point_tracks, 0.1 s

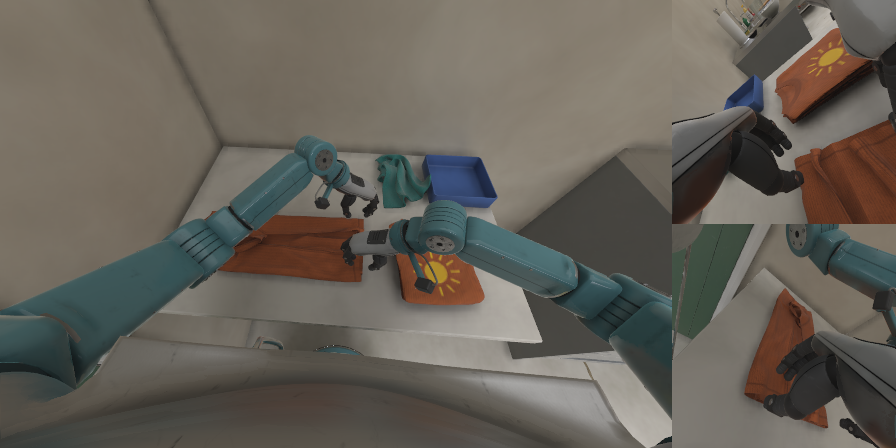R 62 93 533, -4 55 83, -94 -30 15, 34, tips 15 22 125, 21 71 126, 4 71 125. L 59 -30 614, -3 56 83, -98 14 -13, 34, tips 15 -23 124, 21 -72 125, 4 -72 125. Base. Head 5 56. Camera 1403, 0 -56 -83
0: (369.2, 237.2, 0.433)
1: (371.8, 266.0, 0.529)
2: (350.1, 258.6, 0.538)
3: (0.015, 0.022, 0.125)
4: (0.021, 0.071, 0.126)
5: (0.004, 0.071, 0.125)
10: (362.1, 180.7, 0.515)
11: (347.0, 213.4, 0.611)
12: (366.0, 210.9, 0.618)
13: (0.015, -0.023, 0.124)
14: (0.021, -0.072, 0.125)
15: (0.004, -0.072, 0.125)
base: (0.000, 0.000, 0.000)
head: (0.080, 0.980)

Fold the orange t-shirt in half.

0: (368.1, 237.7, 0.440)
1: (370.4, 265.9, 0.537)
2: (348.9, 258.5, 0.544)
10: (363.7, 182.9, 0.521)
11: (348.1, 214.9, 0.617)
12: (366.8, 212.5, 0.624)
head: (0.079, 0.980)
